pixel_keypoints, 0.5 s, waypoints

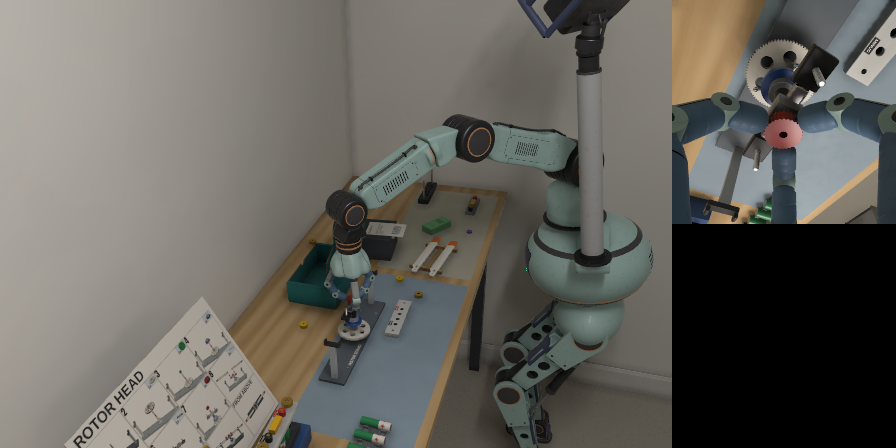R 41 187 1565, 7 87 48, 93 12 -34, 24, tips 0 -21 132, 17 9 132, -17 10 133. Base. Camera 1040, -6 -87 -48

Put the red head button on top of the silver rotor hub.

R512548498511607499518614497t500504499i495497498m506496496 B500500500
